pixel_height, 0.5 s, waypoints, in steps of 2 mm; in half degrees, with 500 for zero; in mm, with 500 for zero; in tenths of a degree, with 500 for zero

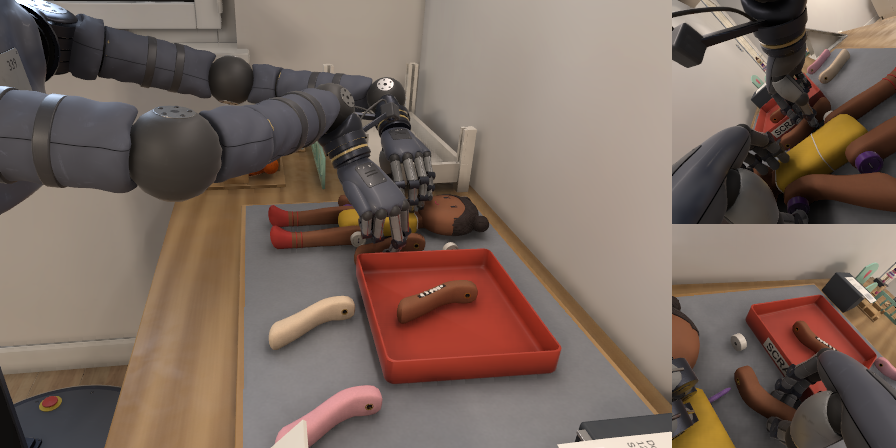R 84 406 721, 8 99 6, 58 0 -81, 14, tips 15 30 124, 25 58 125, 6 59 125, -10 43 56, -22 42 51. L 117 395 848, 9 93 -36, -14 37 92, 56, tips 15 -12 124, 21 -82 126, 4 -82 125, -13 -83 121, -27 -85 109. Base. Camera 1217, 1 46 89, 100 -2 0

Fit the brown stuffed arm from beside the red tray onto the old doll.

R383243404500496500487t503527490i497486495m499487494r500501500l501499501 L397206408502500501498t500500500i500501500m501503500r500501500l500500501 B500500500
